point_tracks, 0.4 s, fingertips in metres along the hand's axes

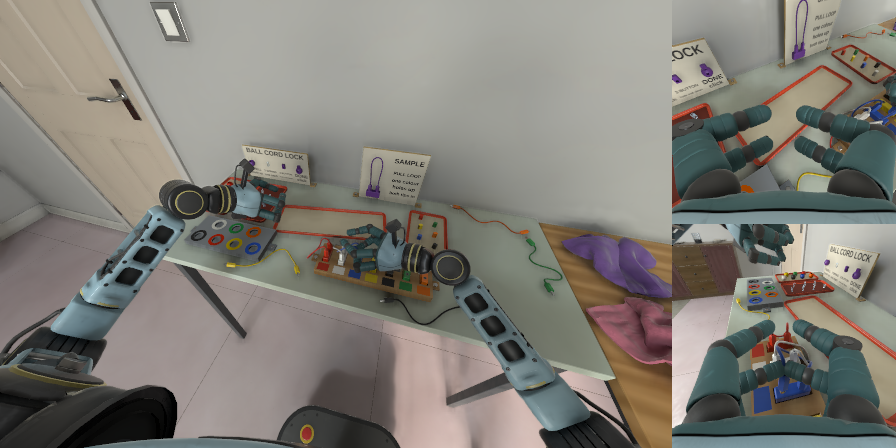R 35 47 544, -85 -16 50, 48 -62 62, 17, tips 19 -17 131, 19 17 131, -19 7 109, -19 -6 109. L -140 -65 587, 66 -8 74, 66 54 -53, 21, tips 19 18 109, 19 -19 109, -19 -19 109, -19 19 109. Base. Camera 513, 0 -70 -71
0: (398.2, 253.5, 0.484)
1: (345.8, 247.6, 0.533)
2: (352.5, 237.2, 0.556)
3 thumb: (0.019, -0.017, 0.131)
4 index: (0.019, 0.017, 0.131)
5 middle: (-0.019, 0.007, 0.109)
6 ring: (-0.019, -0.006, 0.109)
10: (236.0, 198.0, 0.498)
11: (285.6, 201.8, 0.576)
12: (277.4, 194.3, 0.597)
13 thumb: (0.019, 0.018, 0.109)
14 index: (0.019, -0.019, 0.109)
15 middle: (-0.019, -0.019, 0.109)
16 ring: (-0.019, 0.019, 0.109)
base: (0.000, 0.000, 0.000)

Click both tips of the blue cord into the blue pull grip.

0: (395.2, 254.8, 0.493)
1: (343.9, 248.7, 0.542)
2: (350.6, 238.7, 0.565)
5 middle: (-0.019, -0.011, 0.091)
6 ring: (-0.019, 0.012, 0.091)
10: (236.0, 198.0, 0.498)
11: (285.6, 201.8, 0.576)
12: (277.4, 194.4, 0.598)
13 thumb: (0.019, 0.017, 0.109)
14 index: (0.019, -0.019, 0.110)
16 ring: (-0.019, 0.018, 0.109)
